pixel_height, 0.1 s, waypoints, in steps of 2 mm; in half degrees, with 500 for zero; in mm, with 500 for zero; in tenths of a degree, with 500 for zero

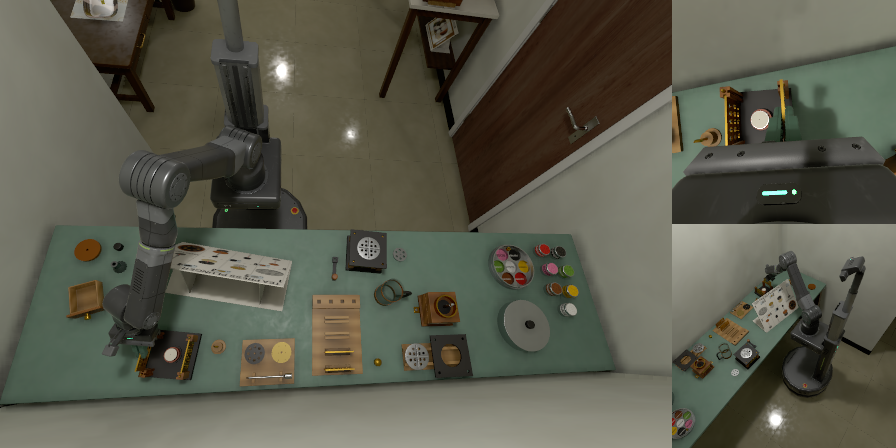R -428 1076 -9, -4 84 -54, -100 0 8, 3. Base. Camera 2003, 13 92 37, 99 -14 0

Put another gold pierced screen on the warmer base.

R144352454500499500497 B500500500
